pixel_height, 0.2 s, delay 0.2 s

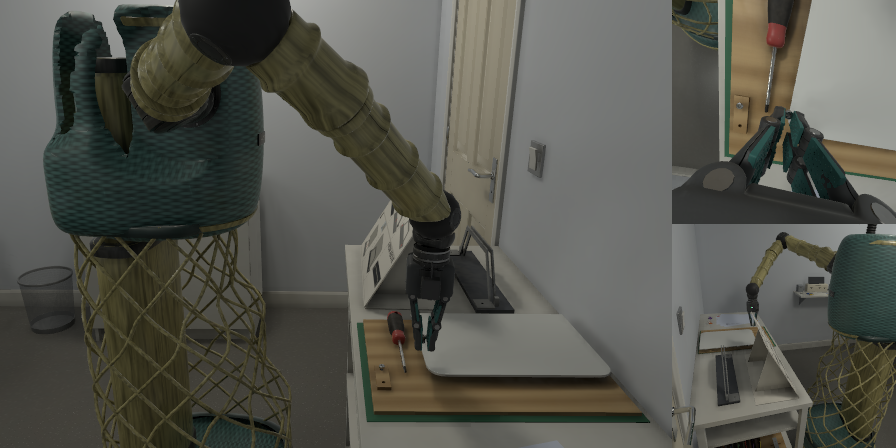R 167 480 857, -1 100 0, 99 1 -11, 10. Base. Camera 568, 0 30 95, 100 -1 0

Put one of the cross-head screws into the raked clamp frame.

R466299127500504499490 B500500500
